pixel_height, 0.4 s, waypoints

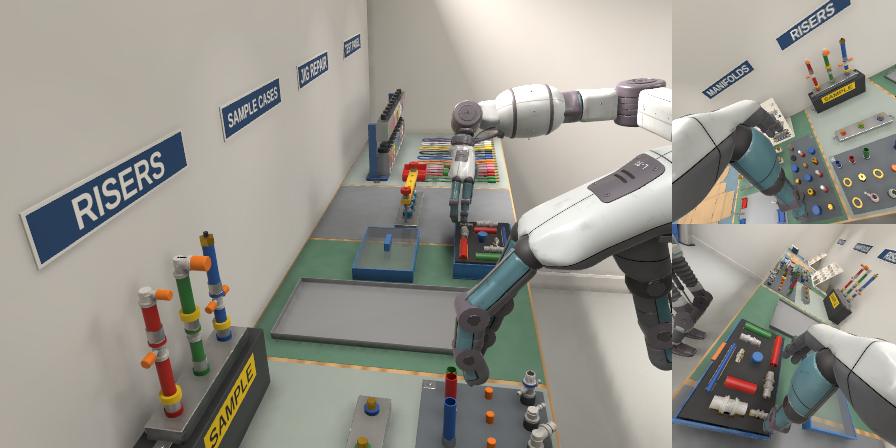R 322 589 1361, 1 100 0, -39 0 -92, 104, tips 22 -4 153, 33 121 155, 9 120 154. L 164 268 331, 0 100 0, 100 0 -7, 119, tips 22 14 152, 30 -130 154, 6 -130 154. Base. Camera 714, -2 41 91, 100 6 0

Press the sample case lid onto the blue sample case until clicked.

R438209124499551501468t500518500i500483500m500482500 L566350445500500500500 B500500500
